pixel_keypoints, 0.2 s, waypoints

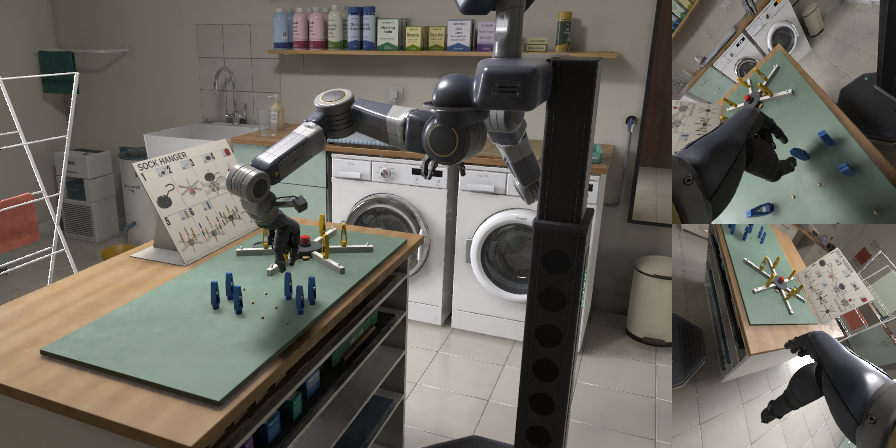R 333 -151 1928, 0 96 30, -94 10 -32, 96, tips 15 -12 123, 21 106 124, 4 106 125, -13 107 122, -28 104 102. L -109 87 1409, 1 95 30, -43 27 -86, 13, tips 15 -27 124, 15 -67 125, 6 -43 74, -10 -40 65, -21 -40 59. Base. Camera 603, -1 -95 -30

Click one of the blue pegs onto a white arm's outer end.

R610366500625422500591426500 L449481501448561503454555499t500500500i499500499m500500500r500500500l501501501 B500500500
